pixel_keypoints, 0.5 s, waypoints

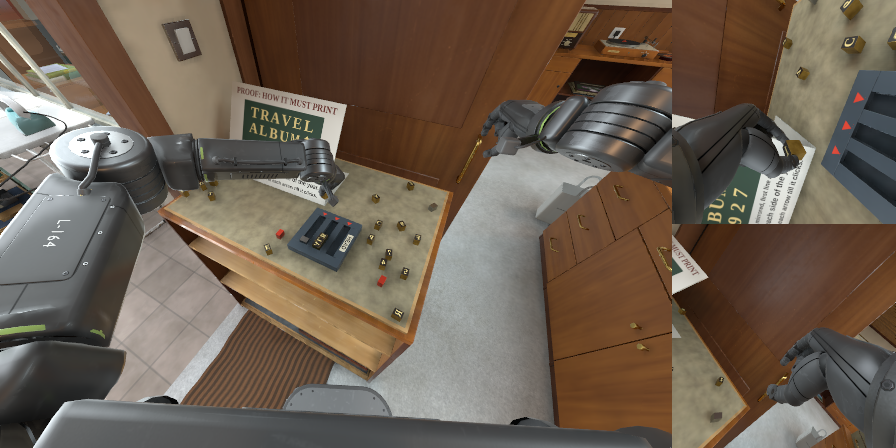R 288 -157 428, 2 21 98, 4 -98 21, 19, tips 12 17 104, 12 61 105, 6 36 63, -9 34 55, -18 32 50. L -28 -94 640, -35 38 85, -70 49 -51, 9, tips 13 -24 104, 13 -54 105, 6 -38 53, -8 -35 48, -18 -35 43. Base. Camera 539, 0 -65 -76

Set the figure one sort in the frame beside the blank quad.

R703303500650390500648363500t500500500i500500500m500500500l500500500 L489422449480459478486456464t501486495i502514496m500500500r500499499l500500500 B500500500
